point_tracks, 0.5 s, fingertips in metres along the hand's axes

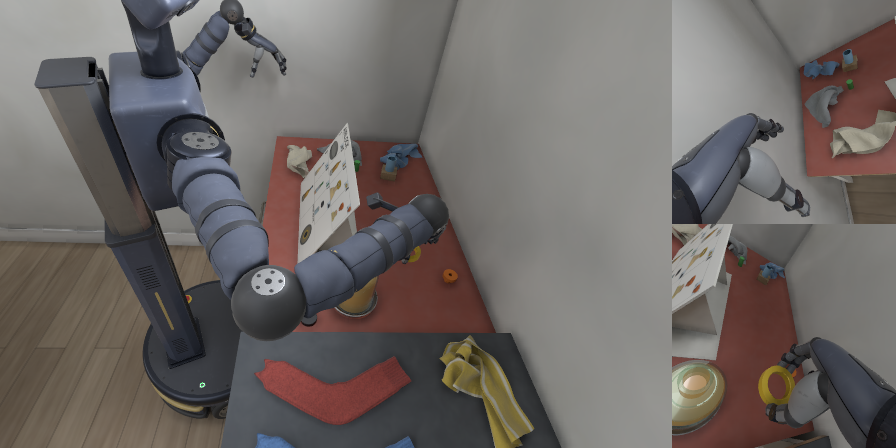R 173 57 810, -8 72 69, 43 -60 68, 50, tips 15 12 124, 24 77 126, 7 76 125, -10 43 56, -22 42 51. L -247 -552 1266, -8 72 69, -90 24 -36, 96, tips 15 12 123, 21 -106 124, 4 -106 125, -13 -107 122, -28 -104 102. Base. Camera 1572, 8 -72 -69
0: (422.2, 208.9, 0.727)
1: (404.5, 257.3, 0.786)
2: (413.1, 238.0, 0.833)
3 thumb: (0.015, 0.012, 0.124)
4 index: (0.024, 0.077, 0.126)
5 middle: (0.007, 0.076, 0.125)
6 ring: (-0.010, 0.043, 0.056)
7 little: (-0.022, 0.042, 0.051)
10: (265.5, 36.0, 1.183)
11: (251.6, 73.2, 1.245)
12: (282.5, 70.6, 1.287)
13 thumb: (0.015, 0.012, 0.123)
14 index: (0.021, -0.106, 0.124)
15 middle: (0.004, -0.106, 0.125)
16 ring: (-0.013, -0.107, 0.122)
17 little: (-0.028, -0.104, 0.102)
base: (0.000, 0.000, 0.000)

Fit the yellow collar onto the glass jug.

0: (395.6, 197.4, 0.713)
1: (379.1, 244.5, 0.779)
2: (390.6, 231.1, 0.813)
3 thumb: (0.016, 0.030, 0.122)
4 index: (0.023, 0.067, 0.124)
5 middle: (0.007, 0.069, 0.124)
6 ring: (-0.010, 0.044, 0.056)
10: (265.6, 35.9, 1.183)
11: (251.6, 73.2, 1.245)
12: (282.5, 70.6, 1.287)
